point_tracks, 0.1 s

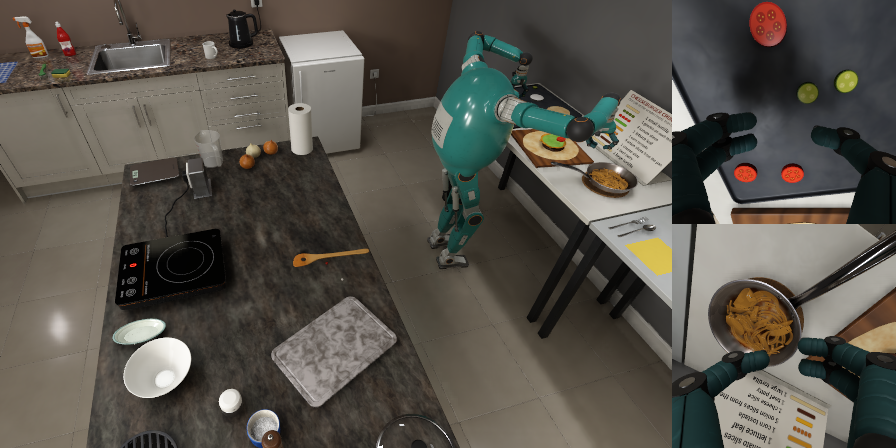R 1212 -350 1963, 20 73 65, -72 -34 60, 26, tips 0 -22 129, 12 21 131, -12 21 131. L 1064 -756 2556, 0 72 69, 100 -6 5, 50, tips 0 34 131, 12 -33 132, -12 -33 131. Base. Camera 2151, 0 -72 -69
0: (603.9, 123.9, 1.884)
1: (604.0, 148.0, 1.949)
2: (593.1, 145.7, 1.977)
3: (0.000, -0.022, 0.129)
4: (0.012, 0.021, 0.131)
5: (-0.012, 0.021, 0.131)
10: (518.6, 77.6, 2.473)
11: (518.4, 96.5, 2.558)
12: (507.1, 97.0, 2.554)
13: (0.000, 0.034, 0.131)
14: (0.012, -0.033, 0.132)
15: (-0.012, -0.033, 0.131)
base: (0.000, 0.000, 0.000)

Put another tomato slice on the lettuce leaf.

0: (603.9, 123.8, 1.884)
1: (604.0, 148.0, 1.949)
2: (593.1, 145.7, 1.977)
4: (0.012, 0.020, 0.130)
10: (512.8, 74.8, 2.517)
11: (512.8, 93.4, 2.603)
12: (501.6, 93.9, 2.599)
14: (0.012, -0.032, 0.132)
15: (-0.012, -0.033, 0.132)
